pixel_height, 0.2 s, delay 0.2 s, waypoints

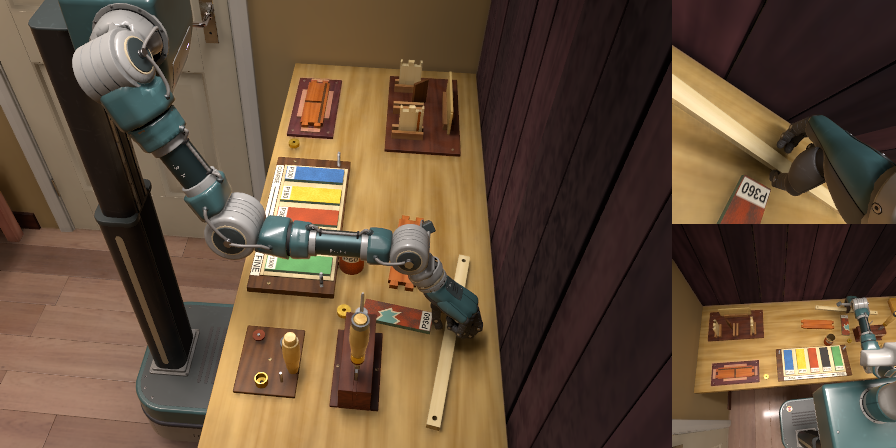R 232 1064 699, -4 99 -11, 96 0 -27, 34, tips 15 22 125, 24 71 126, 6 71 125, -10 40 66, -21 39 59. Base. Camera 1094, 0 74 68, 100 0 0

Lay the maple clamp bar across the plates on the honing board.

R450329017500499499474t500511499i500491499m500490499r500500499l499500500 B500501500
